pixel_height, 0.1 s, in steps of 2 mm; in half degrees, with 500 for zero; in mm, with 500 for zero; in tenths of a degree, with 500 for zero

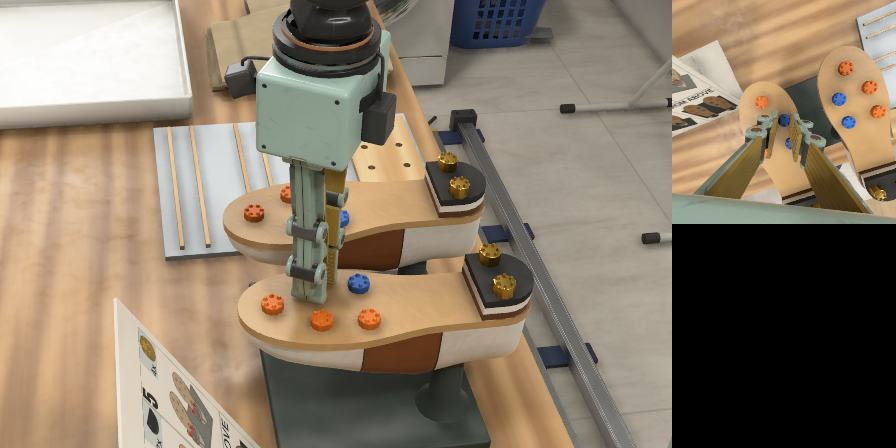R 13 688 801, 0 100 0, 33 0 94, 20. Base. Camera 1737, 3 62 79, 100 -5 0

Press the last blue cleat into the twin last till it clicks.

R314269525500500500489 B500500500
